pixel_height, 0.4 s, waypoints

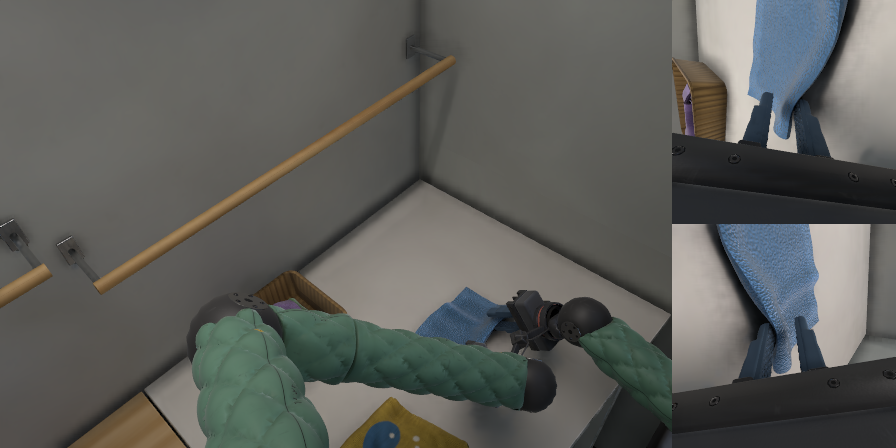R 238 994 703, -55 64 54, -43 -77 47, 24. L 126 995 599, -49 65 58, 44 76 -47, 24. Base. Camera 1037, -7 70 71, 100 10 0

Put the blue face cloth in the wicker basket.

R508321056 L460370055 B500500500
